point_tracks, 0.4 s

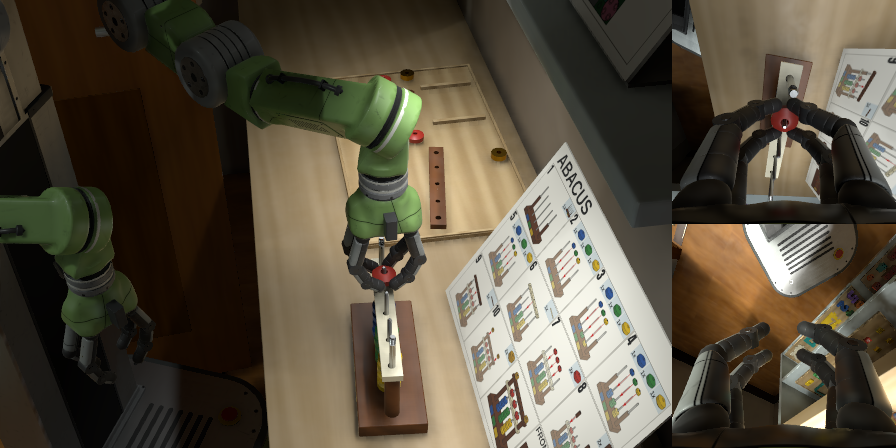R -303 184 1229, 4 75 66, 69 -50 52, 30, tips 18 -23 146, 18 23 147, -18 23 147, -18 -23 147. L 63 66 1188, 4 75 67, 98 -14 11, 4, tips 19 10 145, 18 -10 145, -18 -10 144, -18 11 145. Base. Camera 982, -4 -75 -66
0: (96.1, 296.1, 1.150)
1: (99.9, 367.3, 1.216)
2: (129.5, 346.5, 1.242)
3: (0.018, -0.023, 0.146)
4: (0.018, 0.023, 0.147)
5: (-0.018, 0.023, 0.147)
6: (-0.018, -0.023, 0.147)
10: (382.3, 203.7, 1.108)
11: (391.3, 271.1, 1.189)
12: (373.7, 273.8, 1.187)
13: (0.019, 0.010, 0.145)
14: (0.018, -0.010, 0.145)
15: (-0.018, -0.010, 0.144)
16: (-0.018, 0.011, 0.145)
base: (0.000, 0.000, 0.000)

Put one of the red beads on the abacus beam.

0: (96.1, 296.2, 1.150)
1: (99.7, 367.5, 1.216)
2: (129.6, 346.5, 1.243)
3: (0.018, -0.023, 0.147)
10: (381.6, 212.5, 1.118)
11: (389.4, 279.1, 1.199)
12: (374.8, 281.4, 1.197)
13: (0.018, 0.003, 0.141)
14: (0.018, 0.003, 0.139)
15: (-0.018, 0.001, 0.139)
16: (-0.018, -0.002, 0.139)
